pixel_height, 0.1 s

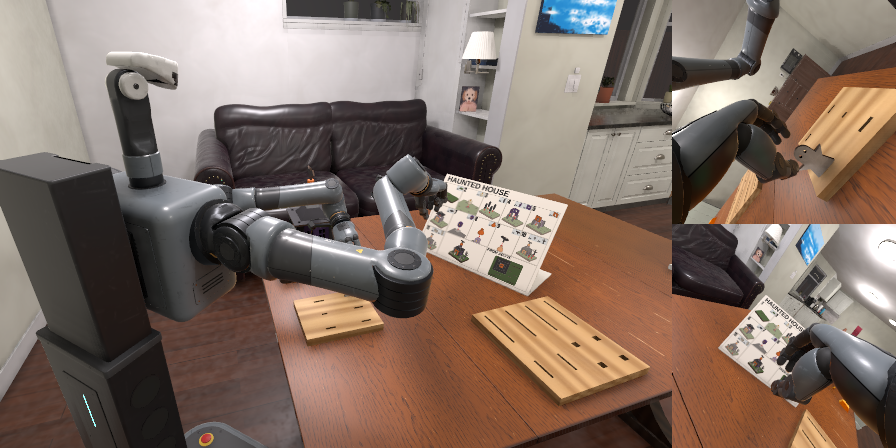R 269 401 971, 23 94 25, 63 -34 70, 23, tips 16 27 124, 25 67 125, 6 66 125, -13 40 66. L 50 560 925, 33 85 -41, -7 45 89, 36, tips 17 -20 124, 26 -73 124, 6 -73 125, -13 -40 66. Base. Camera 673, 0 42 91, 100 -1 0

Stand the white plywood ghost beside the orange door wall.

R428209273500500500501t500500500i500501500m500501500r500500500 L350266110501499500499t500500500i500500500m500500500r500500500 B500500500
